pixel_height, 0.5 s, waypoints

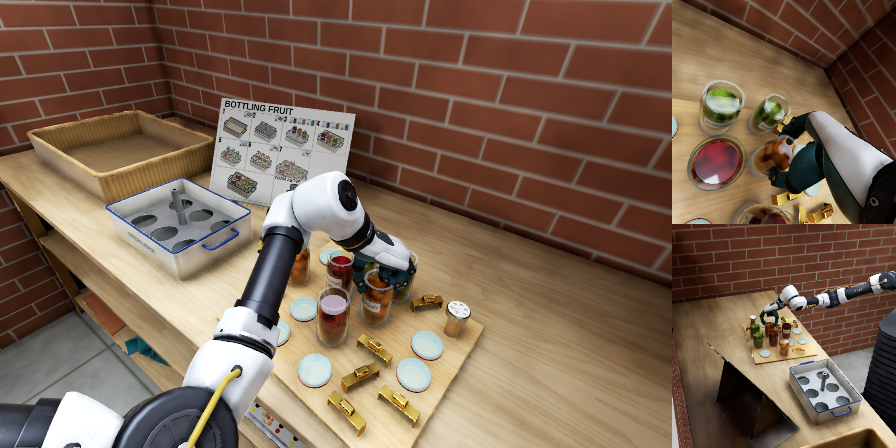R 95 425 435, 0 100 0, 96 0 27, 48, tips 15 16 124, 24 79 125, 6 80 125, -9 40 59, -21 40 54. Base. Camera 525, 2 56 83, 100 -4 0

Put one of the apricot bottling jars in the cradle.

R381258159500500500485t501522495i499488498m500488497r499501498l500502497 B500500500
